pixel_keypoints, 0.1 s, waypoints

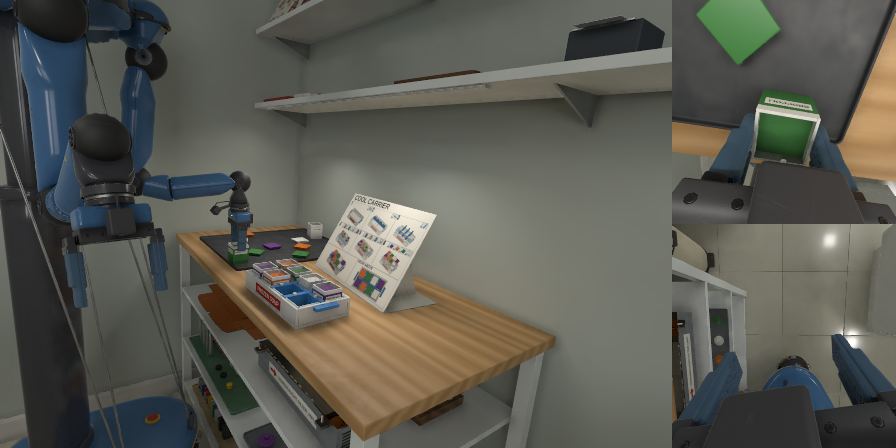R -310 96 547, 15 99 -2, -71 10 -70, 94. L -344 74 1324, -7 98 21, 54 21 -81, 56. Base. Camera 1232, 6 -98 -20

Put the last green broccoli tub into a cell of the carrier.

R276477499 L403480501404532513401528488 B500500500
